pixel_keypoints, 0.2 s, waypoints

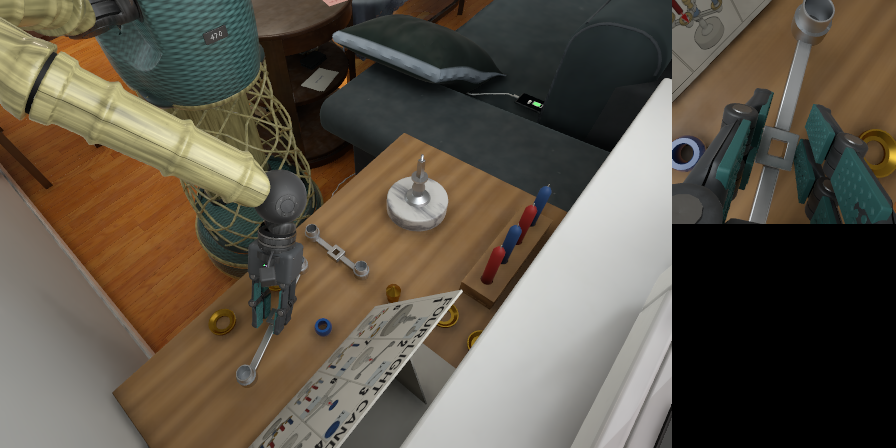R -117 167 723, -12 91 39, -94 -23 26, 29. Base. Camera 752, -9 -60 -80

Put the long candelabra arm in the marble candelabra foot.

R445528504457618506436614498 B500500500
